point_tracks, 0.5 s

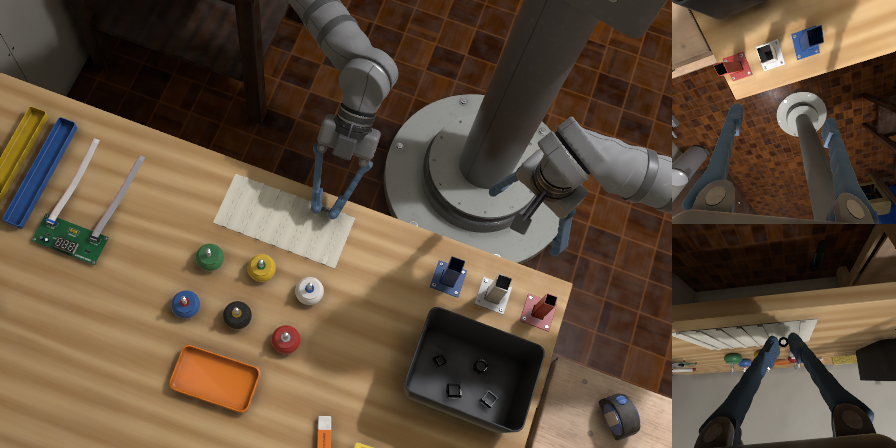R -17 -30 1565, -29 86 43, 94 33 -2, 15. L 318 -12 1452, -4 35 94, -68 -70 23, 124. Camera 1492, 4 -35 -94
0: (344.9, 146.0, 1.514)
1: (316.0, 203.0, 1.565)
2: (334.4, 209.4, 1.565)
10: (546.9, 187.6, 1.339)
11: (496.1, 185.6, 1.468)
12: (559.6, 246.2, 1.435)

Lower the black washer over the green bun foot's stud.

0: (332.4, 141.1, 1.463)
1: (301.9, 201.4, 1.508)
2: (315.5, 200.5, 1.528)
10: (547.0, 187.5, 1.339)
11: (496.2, 185.6, 1.468)
12: (559.6, 246.1, 1.435)
